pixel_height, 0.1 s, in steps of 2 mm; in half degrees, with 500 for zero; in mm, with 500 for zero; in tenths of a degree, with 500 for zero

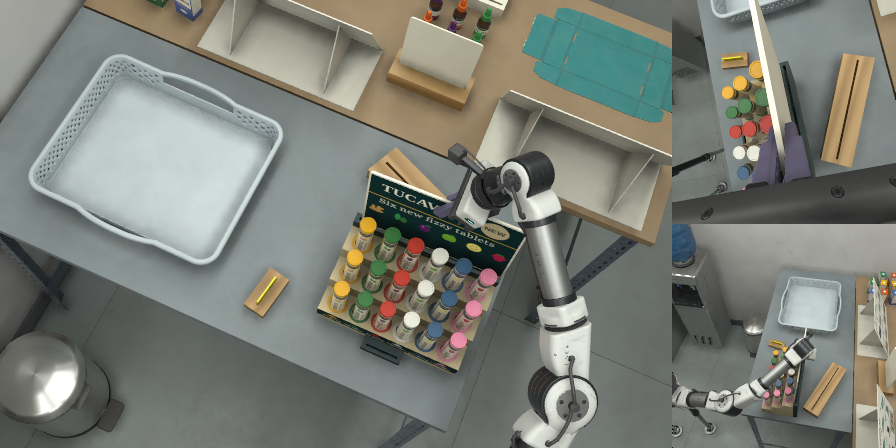R 284 1271 539, -41 91 11, 40 7 91, 4. Base. Camera 2494, 7 93 37, 100 -7 0

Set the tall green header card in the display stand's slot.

R442208610500500500496 B500500500
